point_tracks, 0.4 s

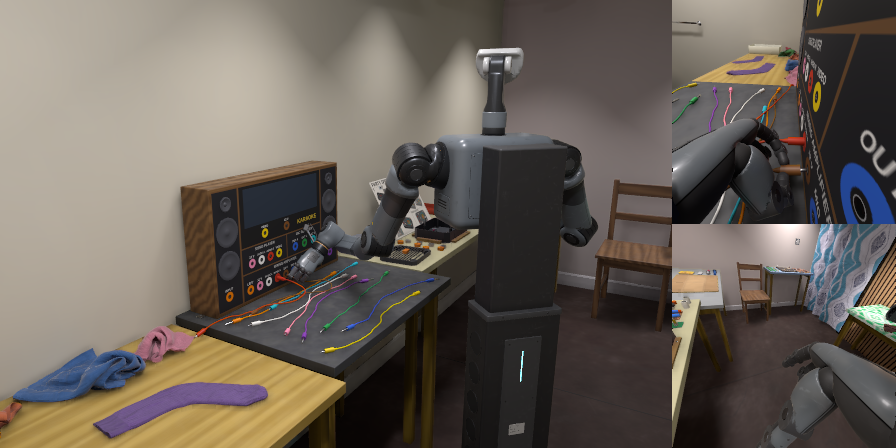R 630 -37 2073, -20 77 61, 96 4 26, 71, tips 17 -13 122, 29 105 124, 6 44 75, -13 40 67. L -160 201 1941, -55 74 40, 23 -33 92, 1, tips 15 -33 108, 25 -55 110, 6 -45 63, -14 -42 56. Base. Camera 702, -1 -97 -25
0: (510.2, 188.3, 2.000)
1: (487.5, 212.8, 2.061)
2: (508.3, 213.9, 2.084)
3: (0.017, -0.013, 0.122)
4: (0.029, 0.105, 0.124)
5: (0.006, 0.044, 0.075)
6: (-0.013, 0.040, 0.067)
10: (308.3, 254.7, 1.894)
11: (291.7, 277.3, 1.951)
12: (290.0, 279.6, 1.932)
13: (0.015, -0.033, 0.108)
14: (0.025, -0.055, 0.110)
15: (0.006, -0.045, 0.063)
16: (-0.014, -0.042, 0.056)
base: (0.000, 0.000, 0.000)

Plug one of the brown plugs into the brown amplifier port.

0: (510.3, 188.3, 1.999)
1: (487.5, 212.8, 2.060)
2: (508.4, 213.9, 2.084)
4: (0.029, 0.105, 0.123)
5: (0.006, 0.043, 0.075)
6: (-0.013, 0.040, 0.068)
10: (307.6, 254.0, 1.895)
11: (290.6, 275.8, 1.953)
12: (288.9, 278.1, 1.935)
13: (0.018, -0.043, 0.104)
14: (0.024, -0.046, 0.104)
15: (0.006, -0.045, 0.064)
16: (-0.013, -0.042, 0.057)
